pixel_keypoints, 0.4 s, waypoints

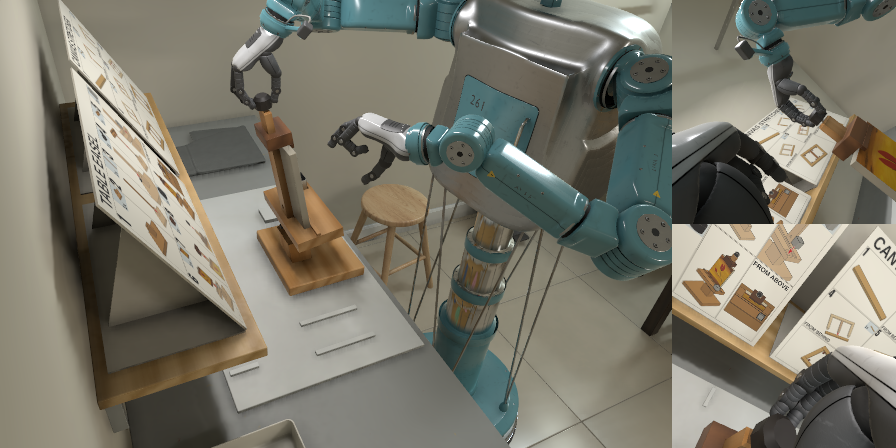R -148 -248 1046, 13 74 65, -98 21 -4, 29, tips 14 23 124, 21 67 125, 4 68 125. L 25 -112 916, -54 46 70, 68 73 4, 48, tips 15 -4 124, 15 -89 125, 6 -44 74. Camera 895, 5 -80 -60

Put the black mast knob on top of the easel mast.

R409228502430317492418312512t502512498i499491498m500497499 L555342500525423500501384500t500500500i501500500m500500501
